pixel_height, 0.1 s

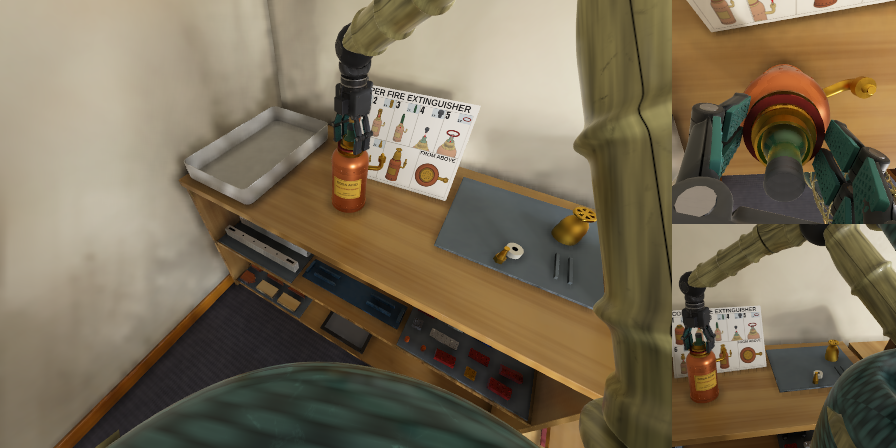R 42 428 698, 0 100 0, 63 0 -78, 72. Camera 656, 0 74 67, 100 0 0

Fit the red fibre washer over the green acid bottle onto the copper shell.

R350141223500500500490
